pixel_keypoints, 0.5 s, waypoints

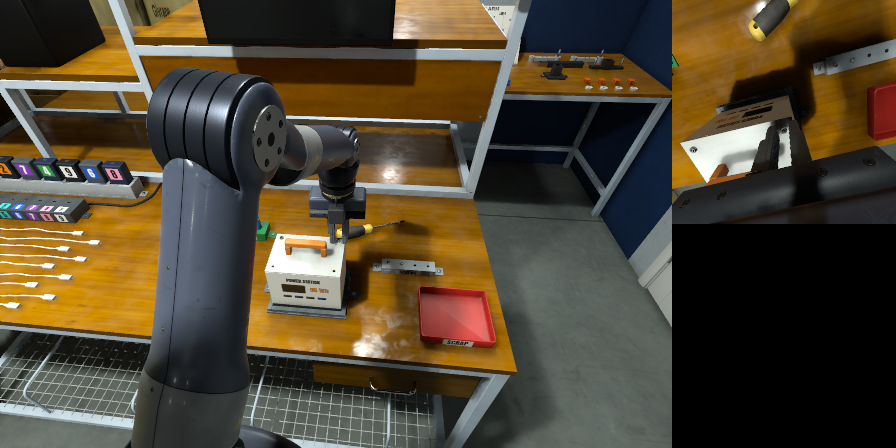R 6 28 789, 2 74 67, 100 4 -7, 16. Base. Camera 710, -3 -73 -68

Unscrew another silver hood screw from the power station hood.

R501452500497517500506518500 B500500500
